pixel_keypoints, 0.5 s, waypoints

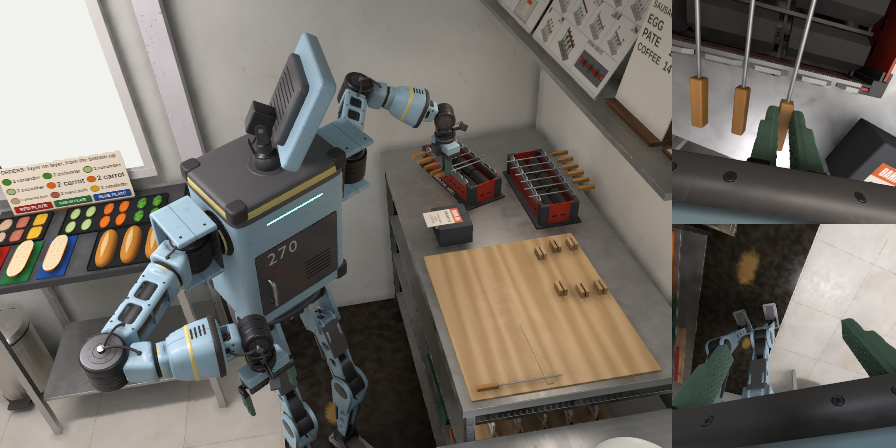R -150 405 1487, 12 78 61, -77 46 -45, 110. L 383 -188 2175, 15 77 61, 38 53 -76, 12. Base. Camera 1337, -12 -79 -61

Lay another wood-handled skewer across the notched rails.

R426704500 L607380506610427508607422504 B500500500
